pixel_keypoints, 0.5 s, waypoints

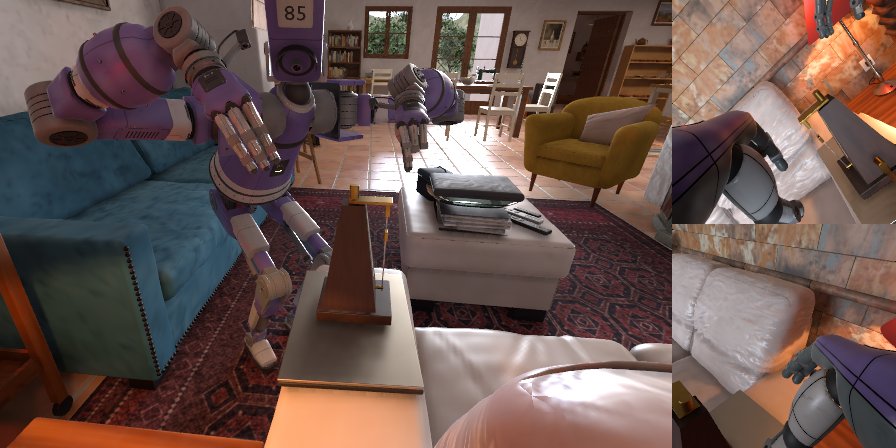R -107 -108 535, 43 81 40, 29 29 -91, 83, tips 15 -1 125, 21 97 126, 4 98 125, -12 99 122. L 151 -124 736, 7 100 6, 13 -7 99, 23, tips 15 -20 124, 16 -72 125, 6 -44 74, -10 -40 66. Camera 624, 1 -91 -41

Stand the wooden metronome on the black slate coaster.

R437326587490405554492422549t500497500i500501500m500500500r500500500 L549382585551462542544457562t500497500i499501500m500500500r500500500
